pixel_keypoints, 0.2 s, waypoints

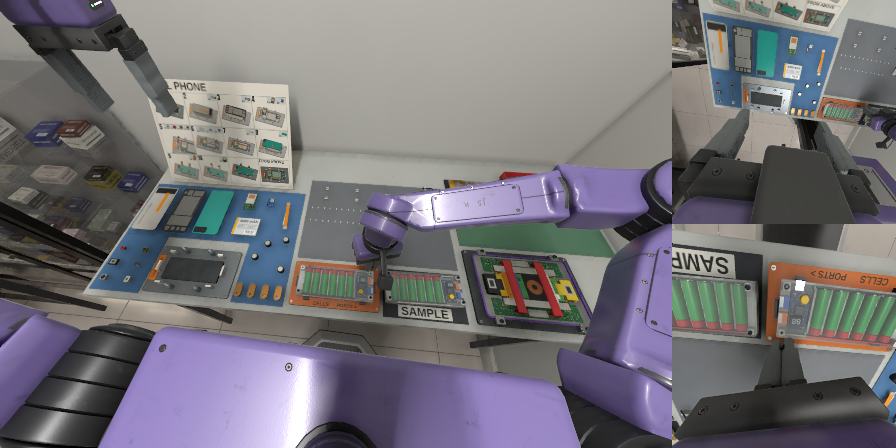R 85 99 556, 0 53 85, -98 17 -11, 5. L -300 -180 330, 0 53 85, 99 10 -7, 94. Base. Head 7 58. Camera 1382, 0 -53 -85

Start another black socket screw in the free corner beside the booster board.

R543530489538562491531564492 B501500500
